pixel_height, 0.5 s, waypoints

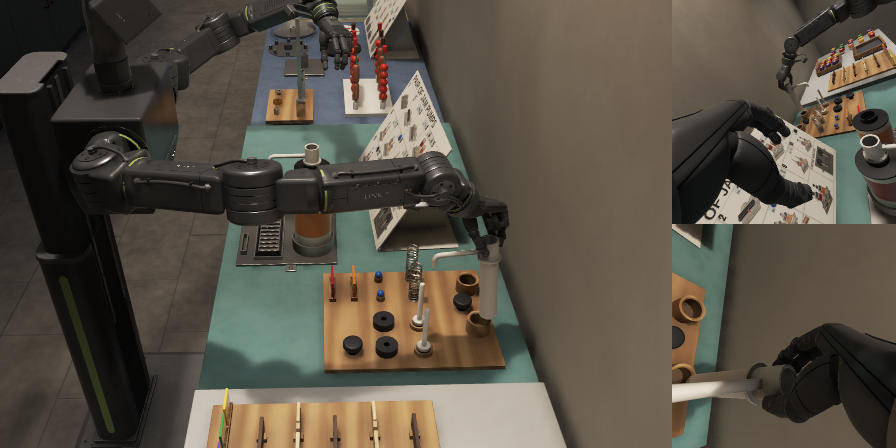R 274 735 953, 36 88 -29, 63 0 77, 24, tips 13 19 104, 20 57 106, 4 54 105, -8 34 48, -18 34 44. L -13 622 1514, 0 92 -39, -51 34 79, 54, tips 13 -6 105, 20 -73 105, 6 -73 105, -8 -34 55, -18 -33 50. Base. Camera 957, 0 58 81, 100 1 0

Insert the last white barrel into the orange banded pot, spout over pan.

R414177301509501501485t503528490i498485495m500487494r500500500l500500500 L331064335500500500501t500500500i500500500m500500500r500500500l500500500 B500500500
